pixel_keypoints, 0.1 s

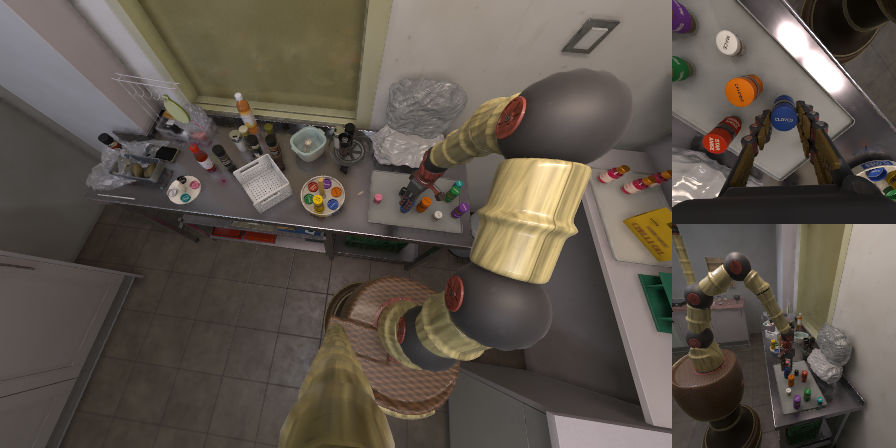R 303 -93 923, 0 36 93, -80 56 -21, 40. Base. Camera 924, 0 -36 -93

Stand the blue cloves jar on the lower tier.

R581437470574455472566465475
